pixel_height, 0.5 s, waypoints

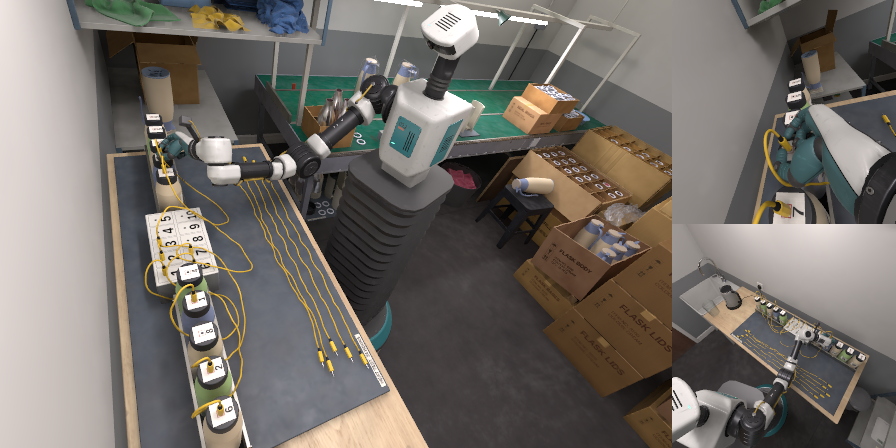R -402 657 871, -82 54 -19, -23 0 97, 8, tips 18 31 106, 18 64 108, 6 44 73, -10 40 64, -21 39 58. Base. Camera 870, 15 68 71, 98 -21 0

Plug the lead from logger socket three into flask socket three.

R156152212500500500493t500505500i501495500m500500502r500500502l500500501 B500500500
